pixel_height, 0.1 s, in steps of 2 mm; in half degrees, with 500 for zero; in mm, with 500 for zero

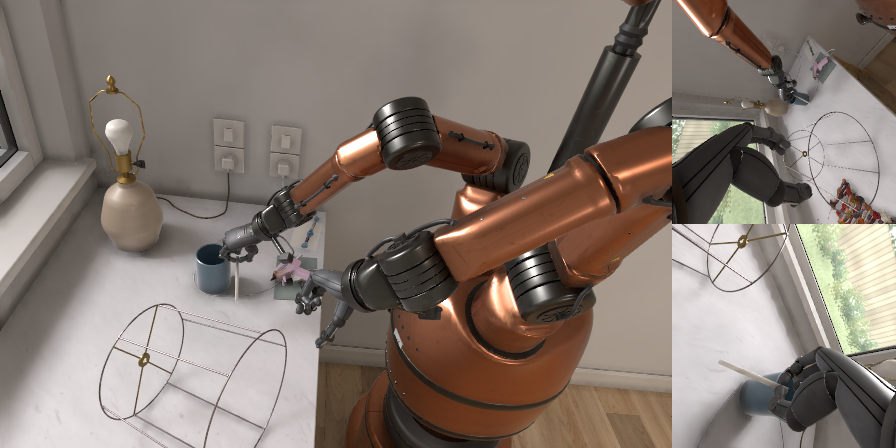R -126 786 830, -8 97 22, -99 -5 -13, 0, tips 15 31 90, 16 47 92, 6 37 56, -8 35 50. L 36 548 467, -38 91 -19, 39 -3 -92, 50, tips 12 -8 104, 20 -70 106, 6 -71 106, -9 -34 55. Camera 1688, 8 62 78, 99 -12 0

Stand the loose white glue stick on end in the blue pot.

R227249460518496503501t500502499i500499499m500500500r500500499 L312322570500500500501t500500500i500500500m500499500r500500499
